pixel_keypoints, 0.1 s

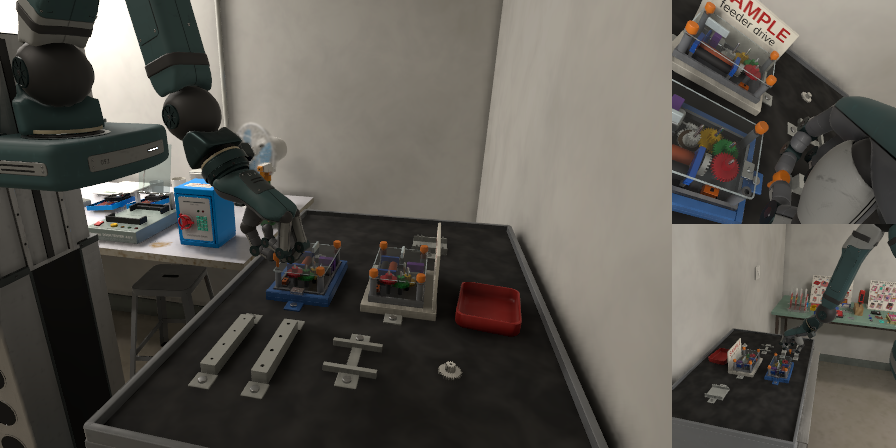R -83 58 601, 5 95 31, 84 13 -53, 0, tips 17 35 106, 21 55 107, 7 45 63. Base. Camera 315, 1 -94 -33

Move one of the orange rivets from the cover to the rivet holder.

R428444432431574437442579434t502507497i499493496m500500500 B500500500
